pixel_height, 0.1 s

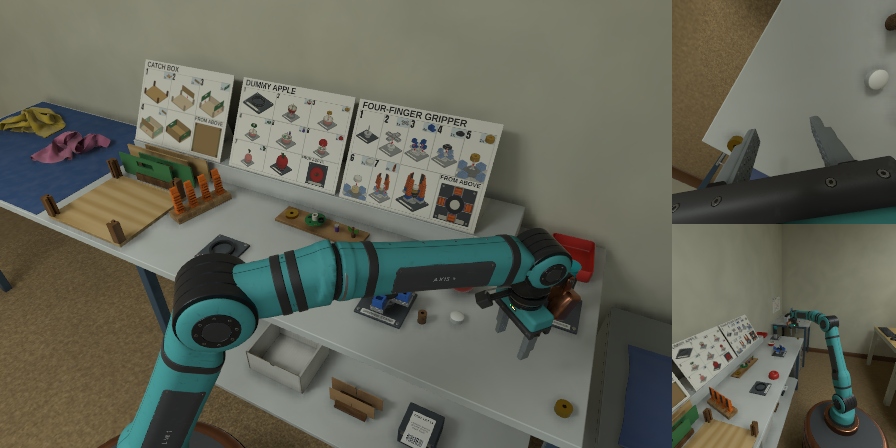R 336 774 603, 0 100 0, -34 0 94, 62. Base. Camera 891, -2 61 79, 100 3 0

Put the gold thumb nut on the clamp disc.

R547363106500498500500
